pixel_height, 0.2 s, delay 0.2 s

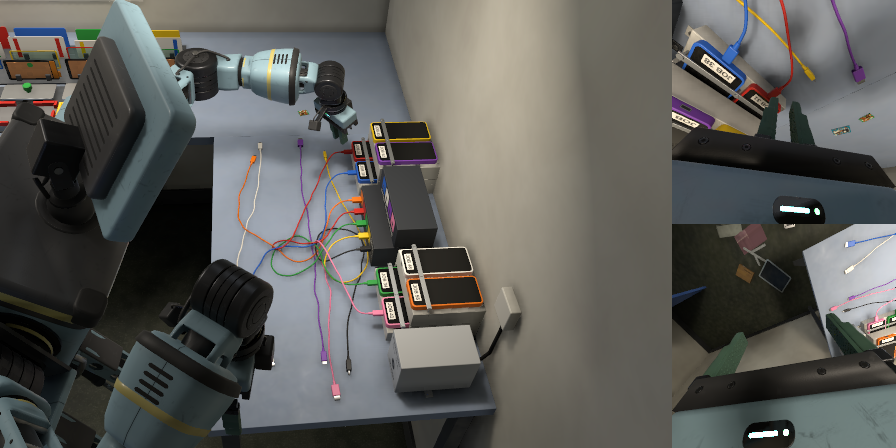R -75 802 413, 0 100 0, 7 0 100, 110. L 86 1090 1288, 19 97 18, -68 0 74, 17. Base. Camera 1184, 5 74 67, 100 -7 0

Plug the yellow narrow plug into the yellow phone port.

R240385382 L333137083500455500500
